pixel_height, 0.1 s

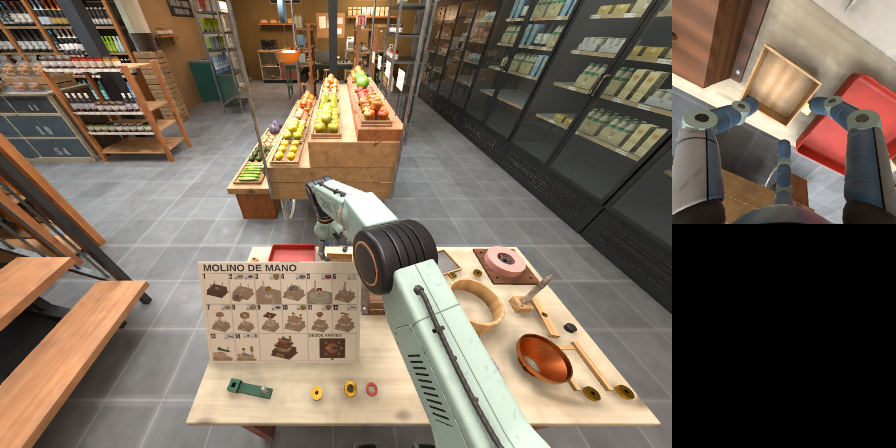R -11 601 542, 13 99 0, -99 13 2, 66, tips 0 -41 146, 35 20 147, -35 21 147. Base. Head 0 41. Camera 717, 0 66 75, 100 0 0

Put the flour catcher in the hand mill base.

R326254086500502501501t500500500i500501500m500500500 B500500500
